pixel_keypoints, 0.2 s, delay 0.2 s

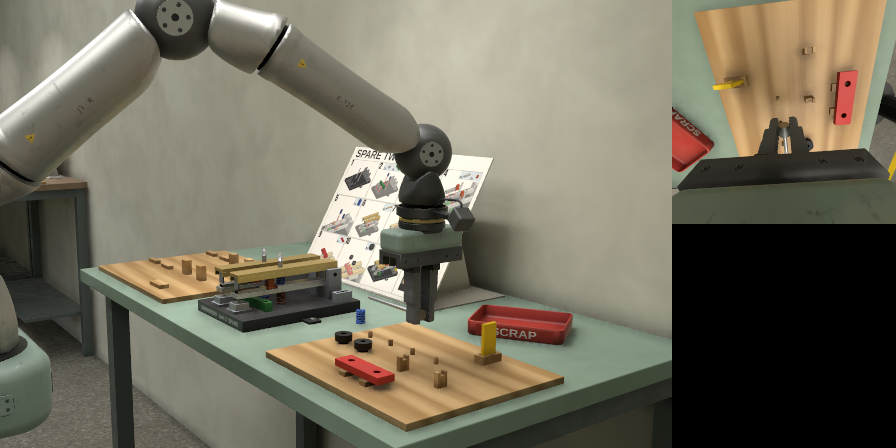R 117 124 1101, 0 99 16, -82 9 -56, 14. Base. Camera 373, 0 -99 -16

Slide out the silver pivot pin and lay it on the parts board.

R609526412612662410601666417
